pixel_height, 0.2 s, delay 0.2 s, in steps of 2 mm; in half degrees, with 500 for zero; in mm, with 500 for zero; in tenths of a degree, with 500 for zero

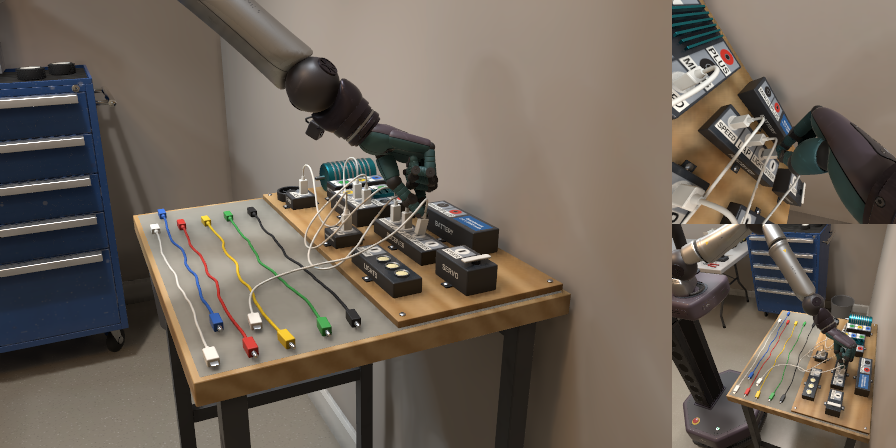R 116 298 879, 26 88 -40, 90 -7 43, 0, tips 12 46 123, 16 53 126, 7 44 63, -10 43 56, -22 41 51. Base. Camera 1190, -1 34 94, 100 2 0

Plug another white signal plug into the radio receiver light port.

R414218439501505500500t506524488i507468484m500501499r500500500l500500500 B500500500
